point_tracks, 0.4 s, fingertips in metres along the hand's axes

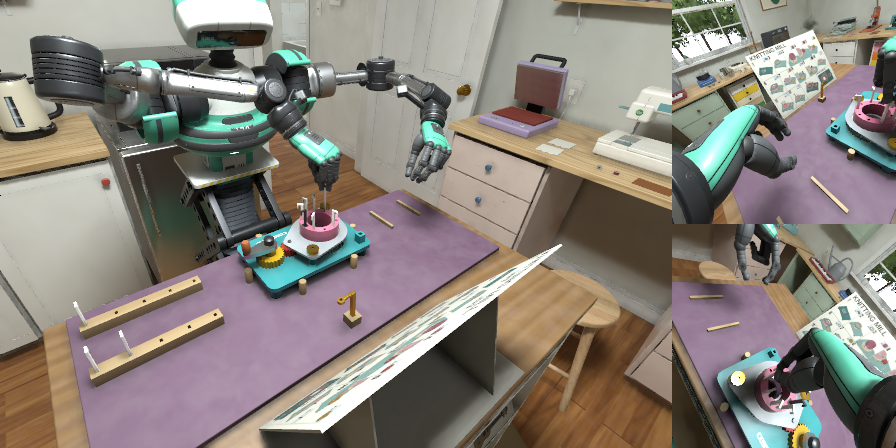R -23 -87 797, 4 82 57, 94 17 -31, 0, tips 15 38 125, 16 53 126, 6 45 64, -10 42 57, -22 42 52. L 189 -122 855, -41 88 25, -22 -36 90, 31, tips 15 -24 124, 23 -69 125, 6 -70 125, -10 -40 66, -22 -39 60. Base. Camera 558, 4 -82 -57
0: (321.9, 133.9, 0.728)
1: (320.8, 184.1, 0.800)
2: (329.0, 185.3, 0.794)
3 thumb: (0.015, 0.038, 0.125)
4 index: (0.016, 0.053, 0.126)
5 middle: (0.006, 0.045, 0.064)
6 ring: (-0.010, 0.042, 0.057)
7 little: (-0.022, 0.042, 0.052)
10: (435.7, 126.7, 0.825)
11: (408.0, 170.8, 0.878)
12: (416.7, 175.7, 0.833)
13 thumb: (0.015, -0.024, 0.124)
14 index: (0.023, -0.069, 0.125)
15 middle: (0.006, -0.070, 0.125)
16 ring: (-0.010, -0.040, 0.066)
17 little: (-0.022, -0.039, 0.060)
base: (0.000, 0.000, 0.000)

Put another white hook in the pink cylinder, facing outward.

0: (321.6, 140.1, 0.735)
1: (320.6, 189.3, 0.807)
2: (328.6, 190.6, 0.801)
3 thumb: (0.017, 0.046, 0.122)
4 index: (0.017, 0.045, 0.124)
6 ring: (-0.010, 0.041, 0.058)
7 little: (-0.021, 0.042, 0.052)
10: (435.7, 126.7, 0.825)
11: (408.0, 170.8, 0.878)
12: (416.7, 175.6, 0.833)
17 little: (-0.021, -0.039, 0.060)
